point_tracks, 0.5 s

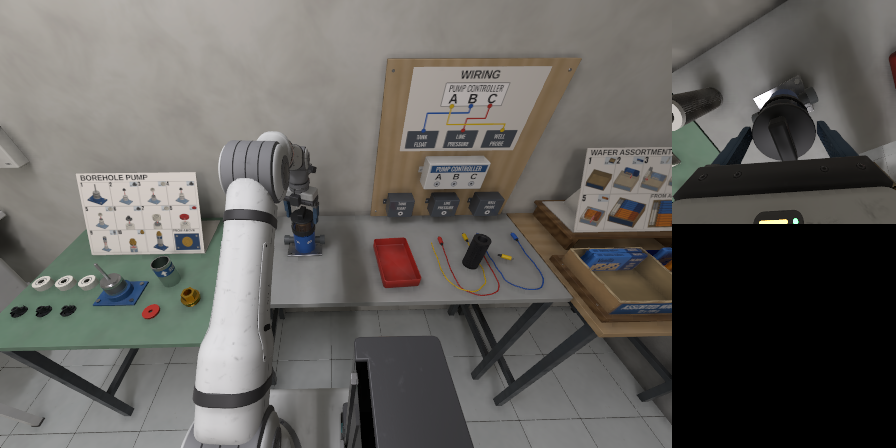R -118 -26 932, 0 75 66, 94 23 -26, 93. Base. Head -91 41. Camera 749, 0 -75 -66
0: (298.4, 186.9, 0.853)
1: (287.1, 212.2, 0.946)
2: (316.1, 219.2, 0.917)
base: (0.000, 0.000, 0.000)
head: (-1.591, 0.720)

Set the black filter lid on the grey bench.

0: (298.5, 186.7, 0.853)
1: (301.3, 205.9, 0.974)
2: (301.6, 226.1, 0.889)
base: (0.000, 0.000, -0.001)
